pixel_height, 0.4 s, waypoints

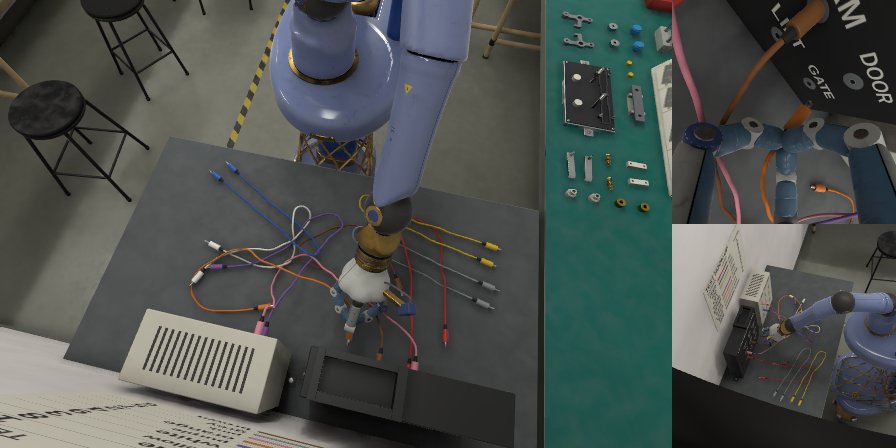R 44 723 111, -18 83 -53, -95 -28 -11, 0, tips 0 -8 133, 6 3 131, -7 6 134. Base. Camera 809, 2 92 39, 100 -2 0

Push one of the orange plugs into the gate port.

R346334052499499500504t500514489i486492488m517487483 B500500500
